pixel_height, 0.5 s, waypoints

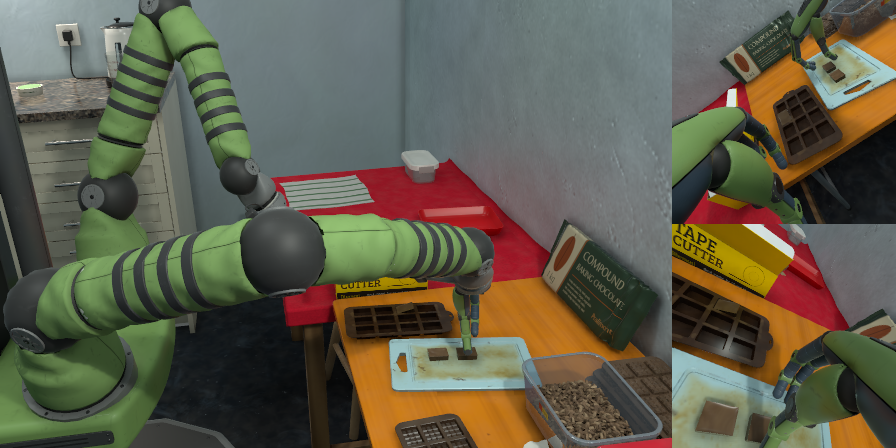R 217 677 1017, 7 100 -2, 24 0 97, 43, tips 15 9 146, 23 67 143, 6 66 143. L -91 620 1164, 0 100 0, -100 0 -9, 39, tips 16 -2 145, 15 -79 143, 6 -34 81. Camera 718, -2 40 92, 100 4 0

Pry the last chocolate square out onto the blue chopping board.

R421300051500493477493t500506500i500500500m500500500 L303277097500500500501t500500500i500500500m500500500
